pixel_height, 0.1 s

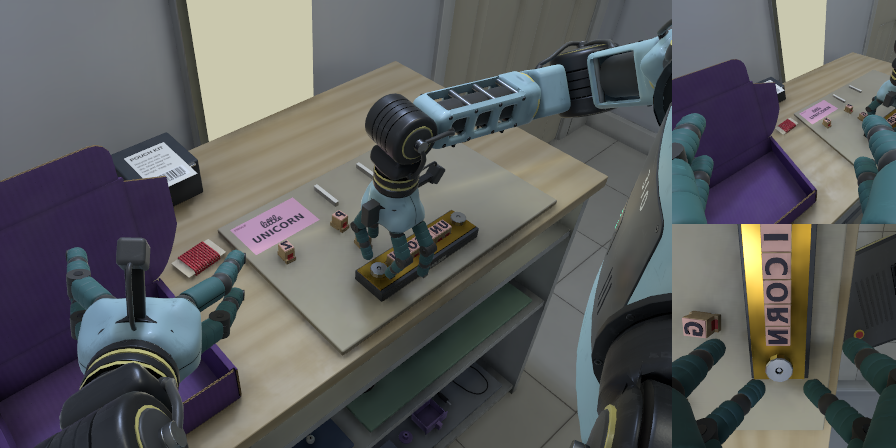R 82 648 627, 0 100 1, 65 1 -76, 87, tips 19 -51 131, 19 51 131, -19 24 131, -19 -23 132. L -150 401 356, -14 34 93, 99 12 11, 112, tips 19 66 131, 19 -66 131, -19 -66 131, -19 66 131. Base. Camera 720, 1 68 73, 100 -1 0

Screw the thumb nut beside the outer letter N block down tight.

R382261072500441500479t500512500i500488500m500500500r500500499 L157279319 B500500500
